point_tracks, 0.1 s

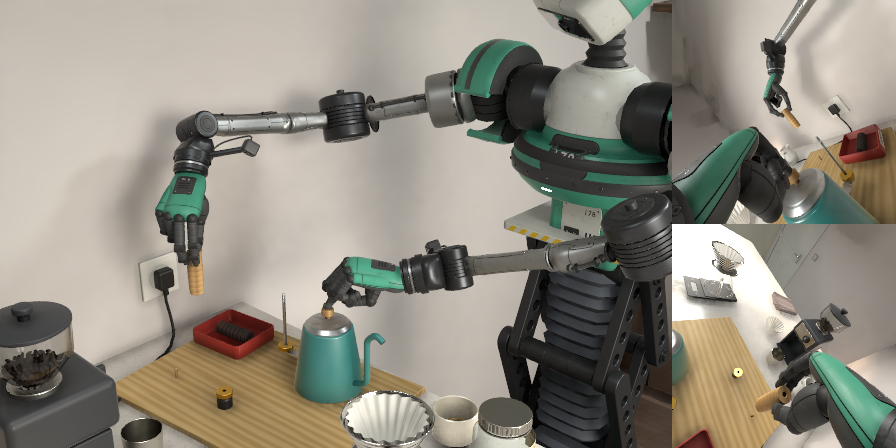R -244 52 1408, 0 93 36, -15 36 -92, 17, tips 15 31 124, 23 64 126, 6 63 125, -10 43 56, -22 42 51. L -8 139 1398, -64 70 32, 77 61 18, 0, tips 21 -44 80, 17 -51 125, 6 -44 75, -10 -40 66, -22 -39 60. Base. Camera 811, -1 -93 -37
0: (188.3, 186.9, 1.365)
1: (196.3, 248.9, 1.425)
2: (189.6, 257.3, 1.391)
3: (0.015, 0.031, 0.124)
4: (0.023, 0.064, 0.126)
5: (0.006, 0.063, 0.125)
6: (-0.010, 0.043, 0.056)
7: (-0.022, 0.042, 0.051)
10: (376.5, 255.7, 1.360)
11: (335.1, 307.5, 1.400)
12: (326.1, 300.5, 1.396)
13: (0.021, -0.044, 0.080)
14: (0.017, -0.051, 0.125)
15: (0.006, -0.044, 0.075)
16: (-0.010, -0.040, 0.066)
17: (-0.022, -0.039, 0.060)
base: (0.000, 0.000, 0.000)

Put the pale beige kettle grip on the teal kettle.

0: (220.6, 185.0, 1.374)
1: (226.2, 248.1, 1.428)
2: (224.2, 253.3, 1.407)
3: (0.016, 0.044, 0.120)
4: (0.022, 0.056, 0.123)
5: (0.006, 0.057, 0.123)
6: (-0.010, 0.042, 0.056)
7: (-0.022, 0.042, 0.050)
10: (375.9, 259.6, 1.361)
11: (335.2, 311.6, 1.402)
12: (326.1, 304.7, 1.398)
13: (0.021, -0.045, 0.080)
14: (0.017, -0.048, 0.123)
15: (0.006, -0.043, 0.075)
16: (-0.010, -0.040, 0.067)
17: (-0.022, -0.039, 0.059)
